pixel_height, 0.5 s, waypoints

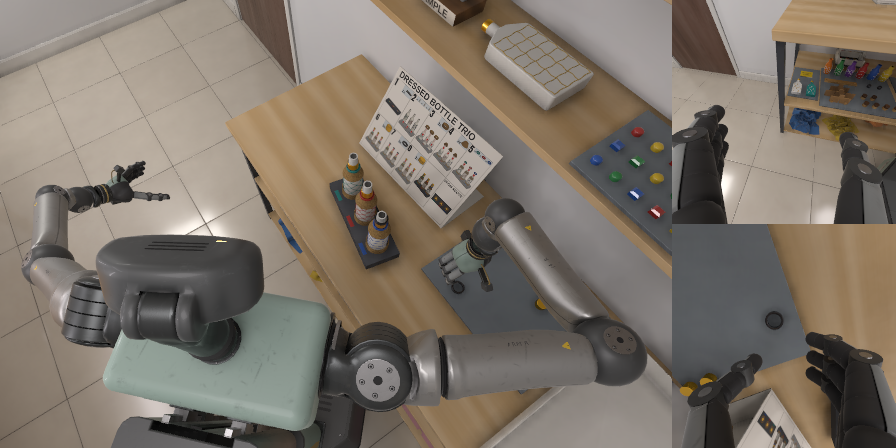R 308 1017 348, -2 100 0, -96 -2 -28, 51, tips 0 -35 145, 23 33 146, 0 34 147, -23 33 146. L -653 1136 707, 58 56 59, 69 6 -73, 126, tips 0 76 145, 23 -74 146, 0 -73 147, -23 -74 147. Base. Camera 1155, -2 90 43, 100 3 0

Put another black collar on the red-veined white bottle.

R463280070500501498501t500500500i500500500m500500500r500500500 L151182018t500500500i500500500m500500500r500500500 B500500500
